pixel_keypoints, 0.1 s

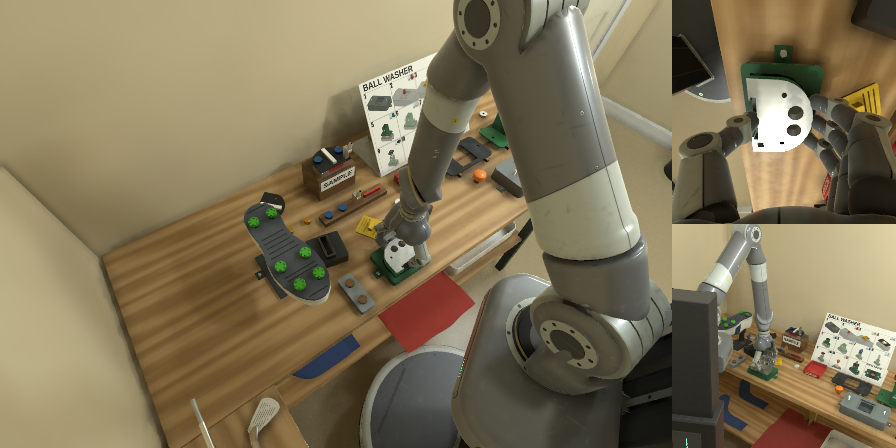R 179 67 966, 2 54 84, -56 -69 45, 69, tips 0 -46 176, 30 41 178, 0 46 178, -30 40 177. Base. Camera 875, 0 -59 -81

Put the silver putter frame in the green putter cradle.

R571502504574551507555522500t500516497i500493499m500485498r500495499 B500500500
